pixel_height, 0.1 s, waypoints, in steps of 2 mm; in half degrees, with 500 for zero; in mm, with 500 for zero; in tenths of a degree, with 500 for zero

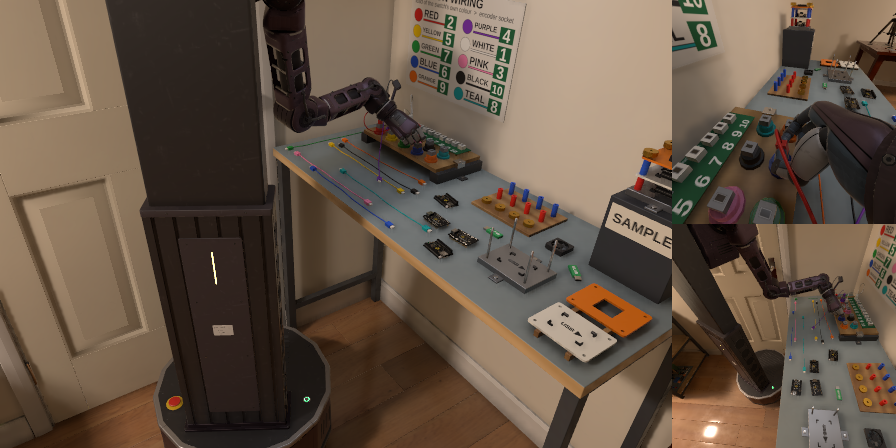R 243 566 1357, 56 79 27, 46 -2 -89, 1, tips 14 28 91, 16 45 92, 5 38 52, -8 36 46, -18 35 42. Base. Camera 1446, 0 53 85, 100 -1 0

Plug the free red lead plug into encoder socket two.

R419141438497495497499t504520488i504482486r500500500l501499501 B500500500
